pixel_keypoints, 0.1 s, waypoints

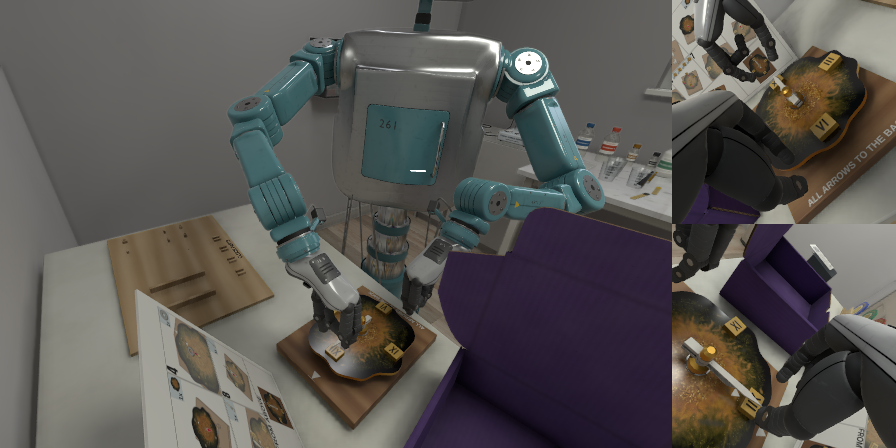R -2 170 495, -2 89 45, 73 32 -60, 18, tips 15 24 125, 15 70 125, 7 43 74. L 147 150 585, -6 87 49, 76 -28 59, 7, tips 15 -31 124, 15 -63 126, 7 -44 74. Base. Camera 1288, 5 -86 -50

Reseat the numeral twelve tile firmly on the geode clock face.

R500566499490651500507670501t500500500i500500500m500500500 L589559527580630523574637530t499500500i500500500m500500500 B500500501
